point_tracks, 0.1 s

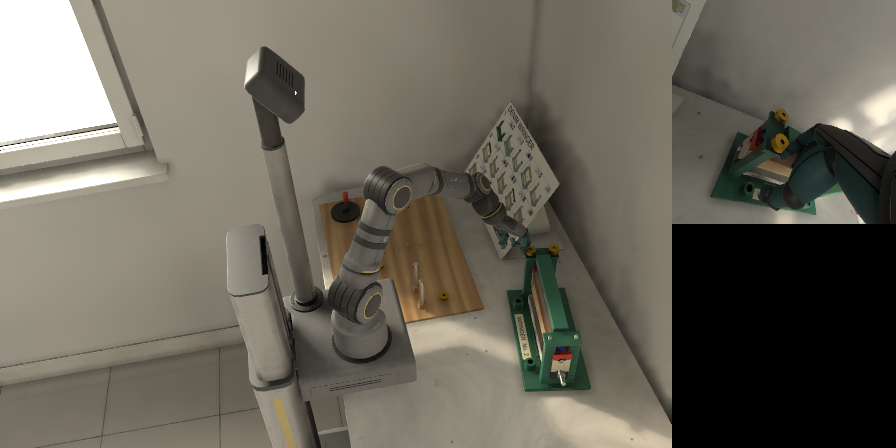R 466 64 1847, 11 73 67, 88 24 -41, 26, tips 13 12 104, 12 65 105, 5 37 62. Base. Camera 2283, -12 -73 -67
0: (515.4, 213.4, 1.766)
1: (504.2, 245.1, 1.856)
2: (521.5, 249.5, 1.837)
3: (0.013, 0.012, 0.104)
4: (0.012, 0.065, 0.105)
5: (0.005, 0.037, 0.062)
base: (0.000, 0.000, 0.000)

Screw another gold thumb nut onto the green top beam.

0: (519.9, 207.5, 1.779)
1: (508.3, 239.3, 1.869)
2: (526.0, 243.6, 1.850)
4: (0.013, 0.067, 0.105)
